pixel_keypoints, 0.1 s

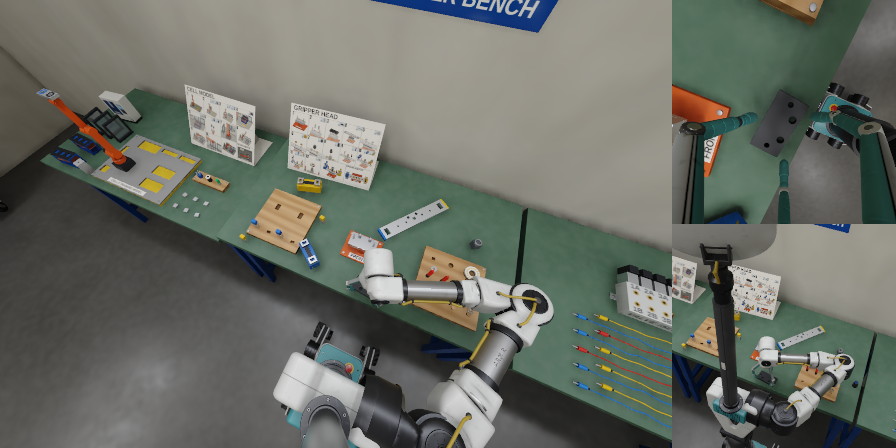R 115 245 931, 0 47 88, -52 75 -40, 92, tips 0 -52 199, 46 26 199, -45 26 199. Base. Camera 972, 0 -47 -88

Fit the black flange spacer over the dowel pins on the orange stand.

R534583505537576507521618503t500500500i500500500m500500500 B500500500
